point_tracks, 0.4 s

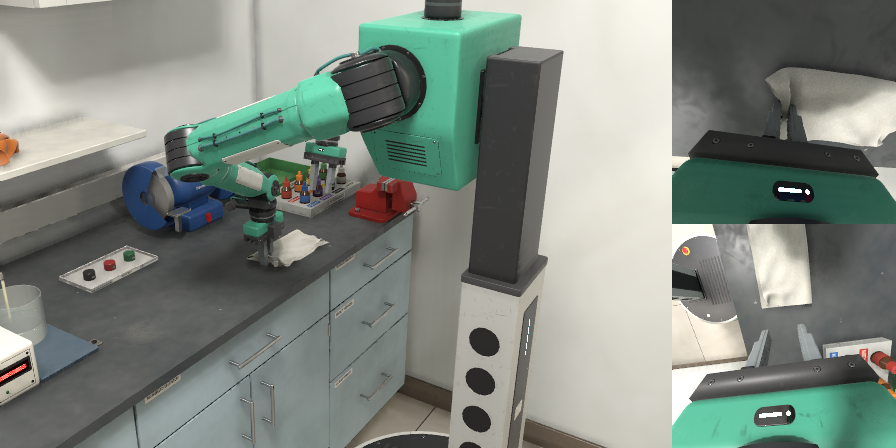R -43 -102 1996, -14 97 17, -85 -21 48, 40. L -181 92 1856, 3 89 45, 54 -39 75, 10. Base. Camera 832, 1 -92 -39
0: (325.5, 144.2, 1.975)
1: (328.6, 188.6, 1.982)
2: (310.7, 184.7, 2.011)
10: (262.3, 217.1, 1.803)
11: (269.1, 255.9, 1.867)
12: (262.2, 260.8, 1.845)
base: (0.000, 0.000, 0.000)

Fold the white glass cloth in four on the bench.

0: (325.6, 144.2, 1.975)
1: (328.7, 188.6, 1.982)
2: (310.8, 184.7, 2.011)
10: (267.6, 205.7, 1.811)
11: (272.2, 246.2, 1.870)
12: (266.2, 249.8, 1.850)
